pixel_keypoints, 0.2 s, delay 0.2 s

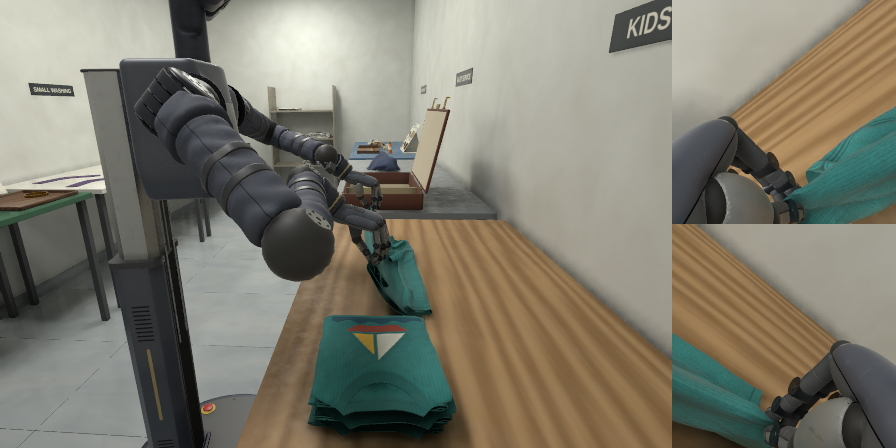R 84 71 835, 24 93 26, 97 -21 -16, 0, tips 15 38 124, 22 51 126, 5 52 126, -12 47 122, -27 49 109. L 115 -48 1221, 24 93 26, -97 20 16, 0, tips 15 -37 126, 21 -52 126, 7 -51 127, -12 -47 122, -28 -49 109. Base. Camera 443, -2 -96 -29

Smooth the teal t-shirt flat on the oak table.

R535440480546520481555517480t505538480i497476489m500489494r500500500l500500500 L535402490541457489547455489t506457477i499523489m498514492r500500500l500500500 B500500500
